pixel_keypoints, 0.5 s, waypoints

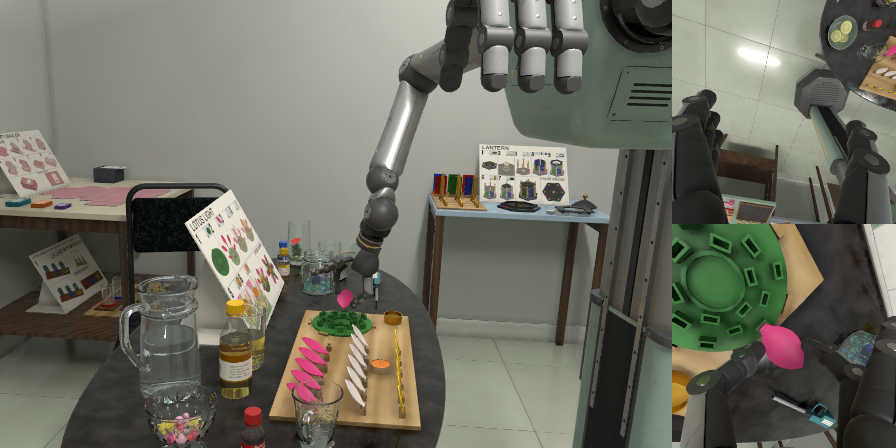R 24 172 1404, -33 84 44, -69 -53 49, 36, tips 0 -29 145, 23 96 135, 0 25 147, -23 93 136. L 106 -110 413, -3 97 22, -13 -22 97, 126, tips 0 76 145, 23 -74 147, 0 -74 147, -23 -74 147. Base. Camera 530, 3 -97 -22

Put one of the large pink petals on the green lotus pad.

R526546500518617498500593501t500498500i500499501m500502500r500500500 L663081500614273500693262501 B500500500
